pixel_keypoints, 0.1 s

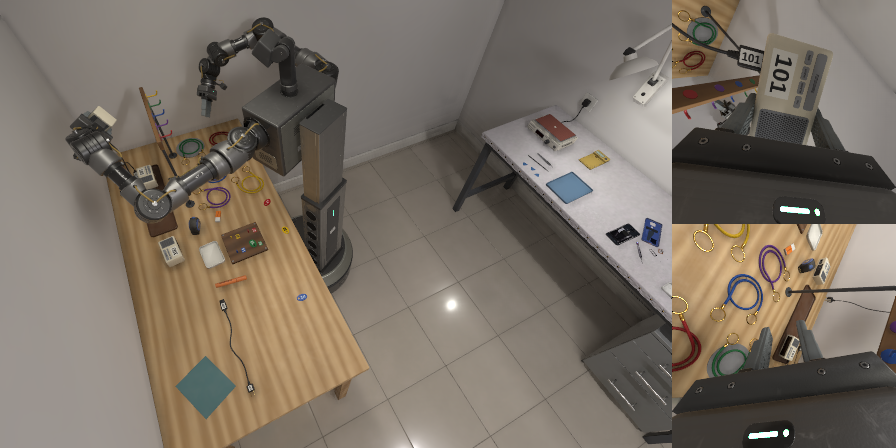R -616 -520 1720, -14 98 16, -7 15 -99, 35. L -847 -359 1292, -31 -54 79, -57 -56 -60, 70. Base. Camera 1450, 3 -55 -83

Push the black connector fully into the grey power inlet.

R372296500 L255366500251335503274360498 B500500499
